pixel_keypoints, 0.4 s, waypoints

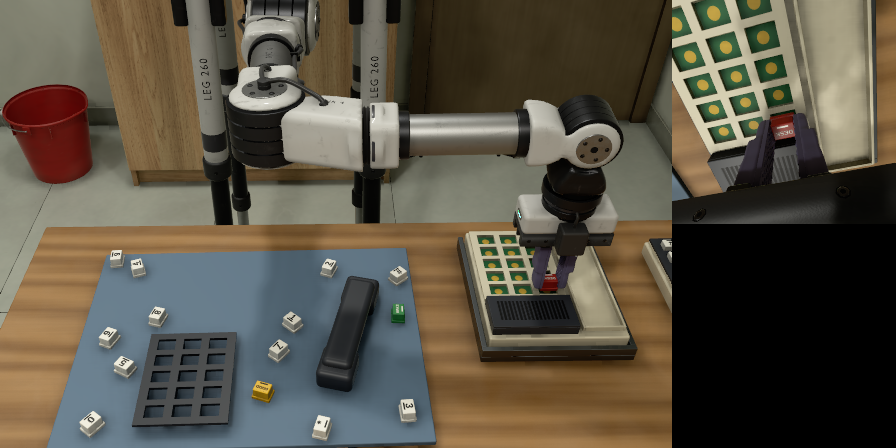R 279 69 952, 0 77 64, 100 -1 0, 19. Base. Camera 725, 0 -77 -64

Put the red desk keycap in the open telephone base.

R728479507697586507723585507 B500500500
